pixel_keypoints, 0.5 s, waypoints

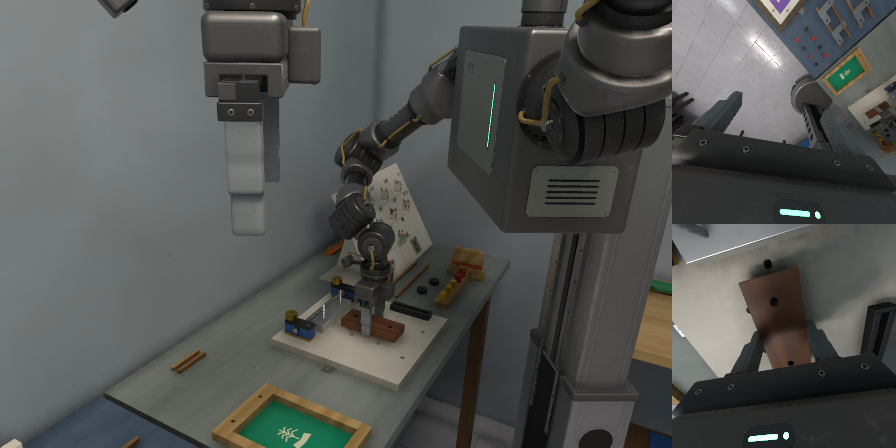R 86 233 1253, -2 94 35, 50 -30 81, 57. L -57 -26 394, -2 93 36, -2 -36 93, 110. Base. Camera 703, 2 -93 -36

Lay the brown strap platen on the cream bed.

R537580501529658505541639498 L417186500 B500500500
